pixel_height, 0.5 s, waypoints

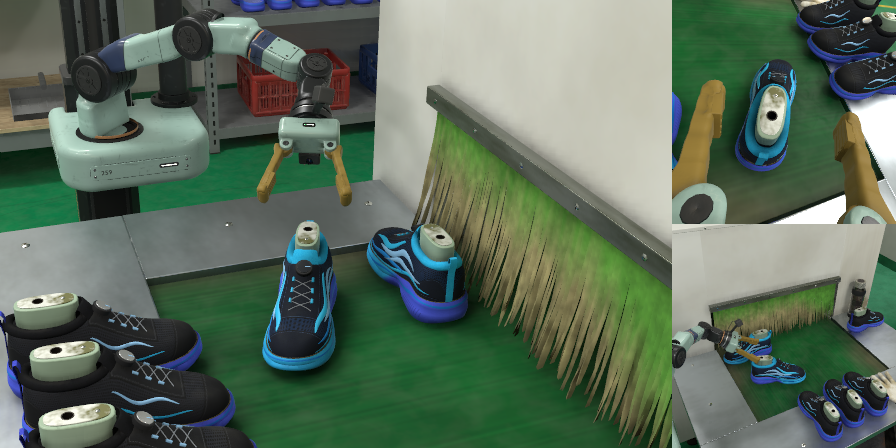R -33 559 1171, -4 47 -88, -100 0 4, 100. Camera 710, 1 46 89, 100 -2 0

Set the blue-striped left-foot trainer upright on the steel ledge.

R305265063500494499500
